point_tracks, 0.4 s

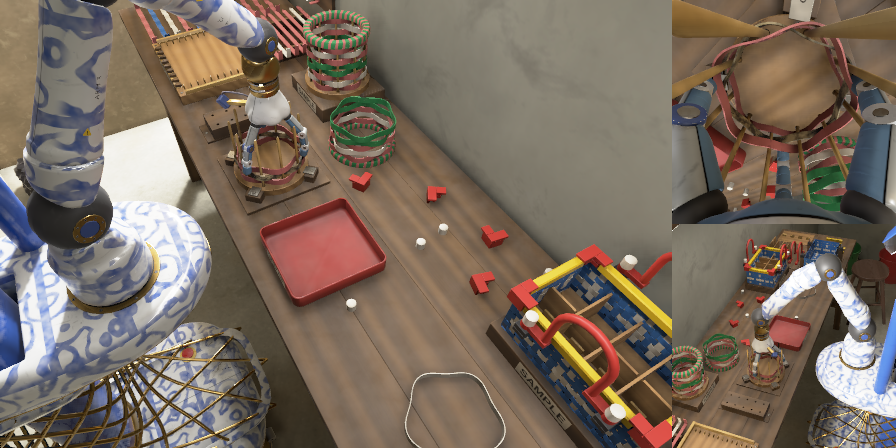R -137 -167 1021, 2 64 77, 60 -62 50, 137, tips 0 -82 146, 71 41 145, -57 31 147. Base. Camera 757, -1 -63 -77
0: (265.6, 101.2, 0.929)
1: (247.7, 167.1, 0.982)
2: (295.8, 128.6, 1.060)
3: (0.000, -0.082, 0.146)
4: (0.071, 0.041, 0.145)
5: (-0.057, 0.031, 0.147)
base: (0.000, 0.000, 0.000)

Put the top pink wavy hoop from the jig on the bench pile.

0: (264.9, 98.9, 0.924)
1: (250.4, 163.3, 0.982)
2: (294.3, 128.1, 1.051)
3: (0.000, -0.047, 0.152)
4: (0.018, 0.010, 0.147)
5: (-0.011, 0.008, 0.140)
